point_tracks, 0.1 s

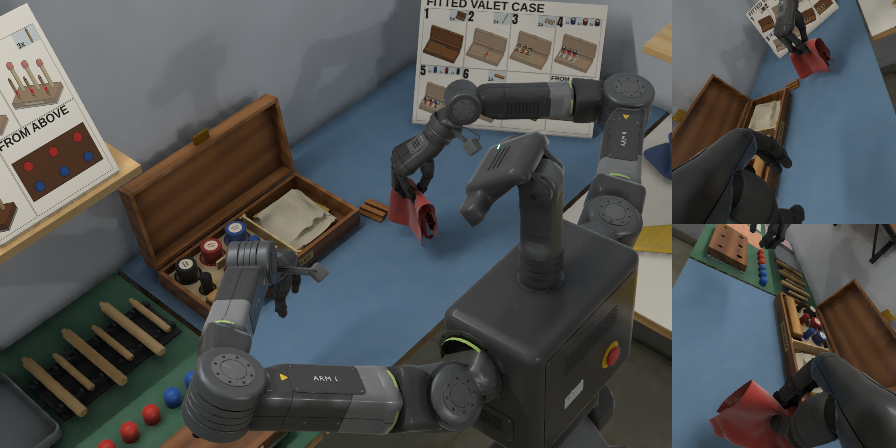R 153 -58 2011, 4 72 69, -96 23 -18, 0, tips 13 34 125, 25 47 125, 6 49 126, -10 43 56, -22 42 51. L -87 131 1769, 5 72 69, -19 68 -70, 43, tips 15 -18 124, 24 -76 125, 6 -76 125, -10 -40 66, -21 -40 59. Base. Camera 1496, -5 -72 -69
0: (412.1, 148.0, 1.928)
1: (416.2, 193.1, 2.013)
2: (406.8, 195.3, 2.009)
3: (0.013, 0.034, 0.125)
4: (0.025, 0.047, 0.125)
5: (0.006, 0.049, 0.126)
6: (-0.010, 0.043, 0.056)
7: (-0.022, 0.042, 0.051)
10: (279.7, 249.4, 1.686)
11: (281.4, 310.7, 1.746)
12: (289.4, 284.4, 1.791)
13: (0.015, -0.018, 0.124)
14: (0.024, -0.076, 0.125)
15: (0.006, -0.076, 0.125)
16: (-0.010, -0.040, 0.066)
17: (-0.021, -0.040, 0.059)
base: (0.000, 0.000, 0.000)

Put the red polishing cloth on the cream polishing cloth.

0: (407.4, 147.5, 1.917)
1: (411.9, 193.2, 2.002)
2: (402.1, 194.7, 2.000)
3: (0.018, 0.066, 0.111)
4: (0.019, 0.034, 0.118)
5: (0.005, 0.035, 0.117)
6: (-0.010, 0.043, 0.055)
7: (-0.021, 0.042, 0.051)
10: (279.6, 249.7, 1.686)
11: (281.4, 311.0, 1.747)
12: (289.4, 284.5, 1.791)
14: (0.023, -0.076, 0.125)
